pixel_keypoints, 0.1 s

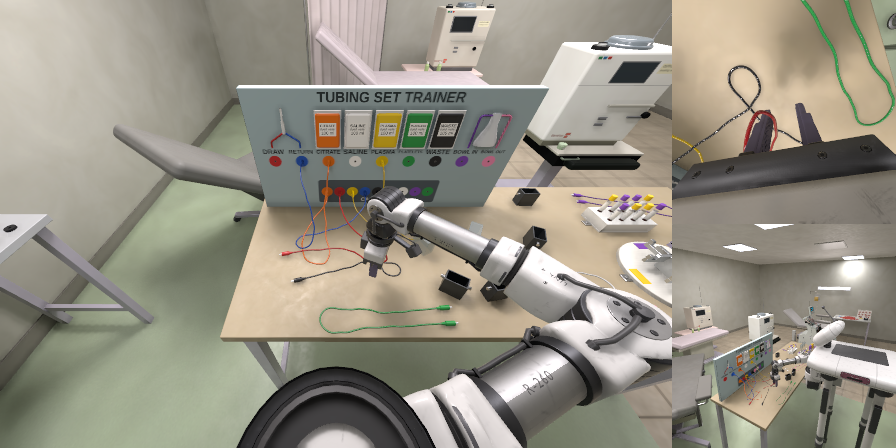R 109 119 674, 1 71 71, -40 65 -64, 32. Base. Head 0 45. Camera 626, 0 -71 -71

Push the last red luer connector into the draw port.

R544510474542545477536567476 B500500500 E501500
